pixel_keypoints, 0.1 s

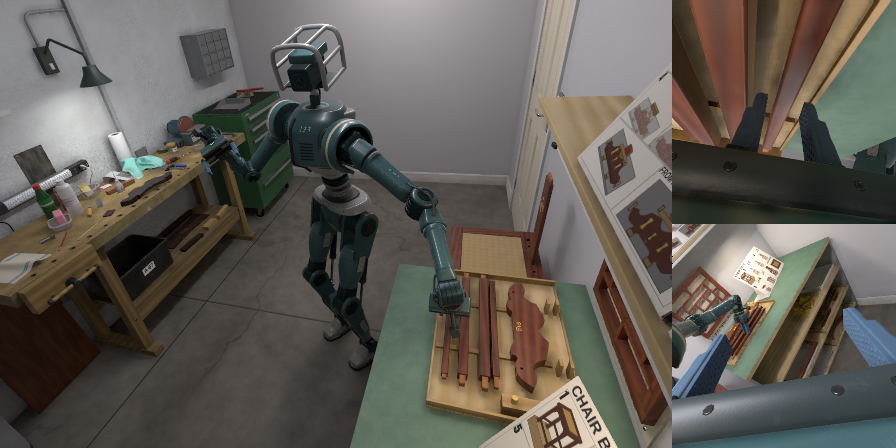R -408 -221 1337, 45 63 -64, -82 57 -1, 110. L 345 272 1127, 25 45 86, -95 -7 31, 33. Base. Camera 1713, -10 -84 -54

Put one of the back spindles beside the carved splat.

R379383500 L612620505602633504620637504 B500500500
